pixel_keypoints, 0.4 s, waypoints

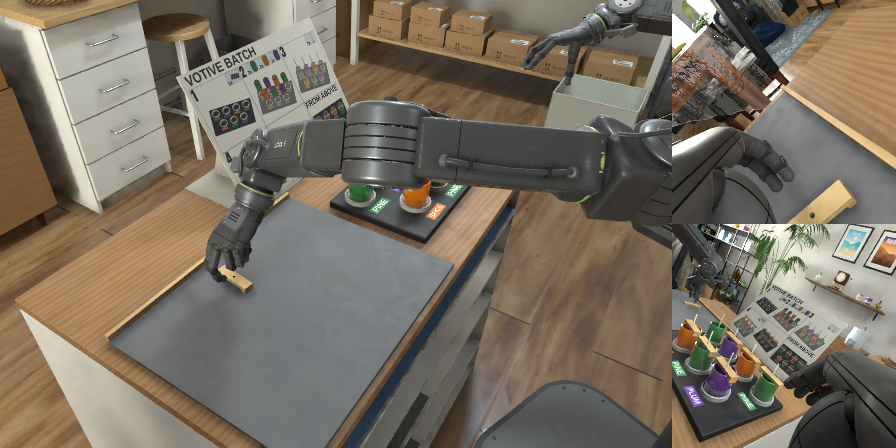R 477 -337 1198, -34 88 33, -94 -30 -18, 81, tips 13 -10 103, 18 89 104, 3 90 105, -11 90 102, -24 88 86. L -174 69 898, 0 79 62, 63 -48 61, 42, tips 13 -12 104, 20 -66 105, 5 -67 105, -9 -34 55, -18 -33 50. Base. Camera 662, 1 -79 -62

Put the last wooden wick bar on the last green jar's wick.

R736194500i500500500 L388476505410549502384575506t500497500i500503500m500503500r500500500l501500499 B500500500
